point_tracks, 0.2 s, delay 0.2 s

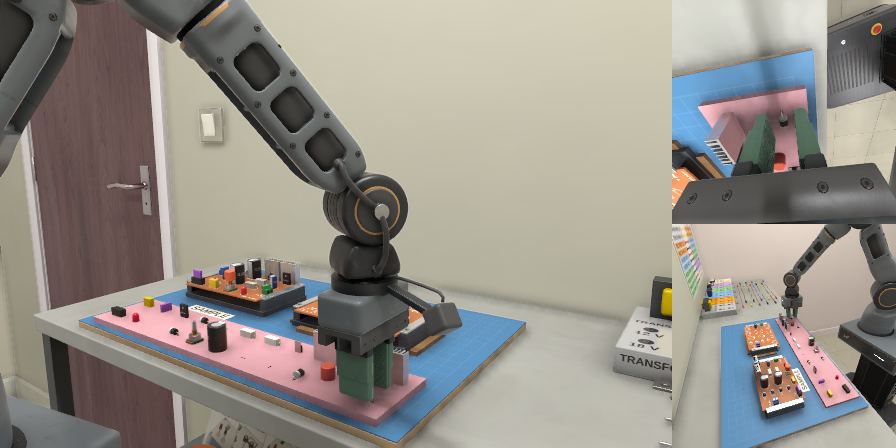R 32 167 567, 2 98 17, -60 15 -79, 24. Base. Camera 306, -1 -99 -17
0: (363.5, 270.1, 0.546)
1: (375.3, 370.6, 0.585)
2: (352.6, 386.2, 0.550)
base: (0.000, 0.000, 0.000)

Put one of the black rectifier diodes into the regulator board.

0: (363.9, 277.1, 0.548)
1: (373.3, 378.4, 0.583)
2: (355.6, 391.2, 0.555)
